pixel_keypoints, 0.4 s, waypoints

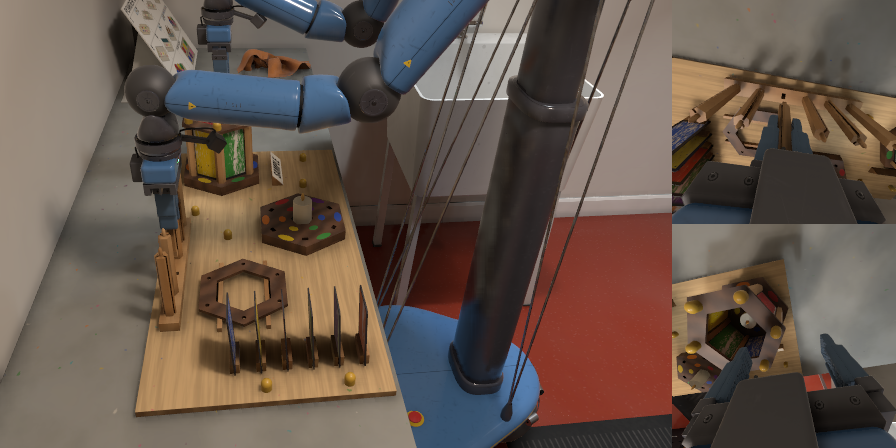R -255 -329 1331, -4 82 58, -13 -58 81, 94. L -278 -11 992, -5 82 58, -12 -58 81, 17. Base. Camera 726, 4 -82 -58

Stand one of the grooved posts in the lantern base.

R383200500 L361337510369430502366439517 B500500500
